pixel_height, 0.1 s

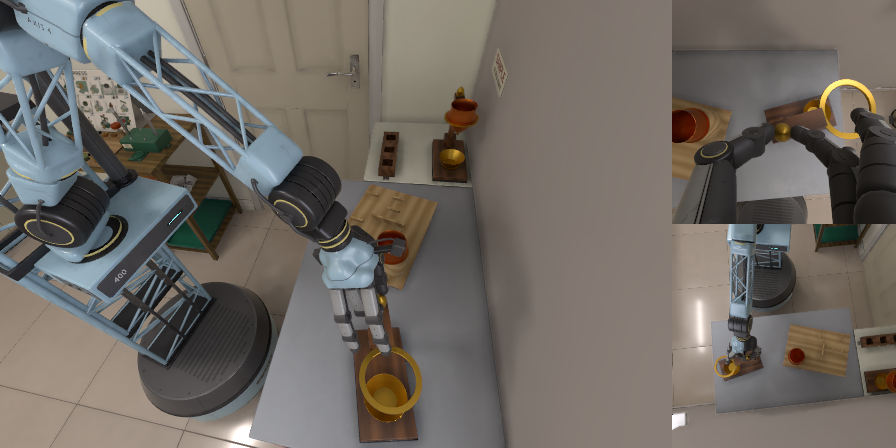R 35 559 279, 38 91 -15, -28 -4 -96, 19, tips 0 -24 175, 30 96 176, 0 18 177, -30 96 176. Base. Camera 846, -7 76 64, 100 9 0

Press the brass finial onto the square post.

R377296286500500500485t500522491i500500500m500468484r500500500 B500500500
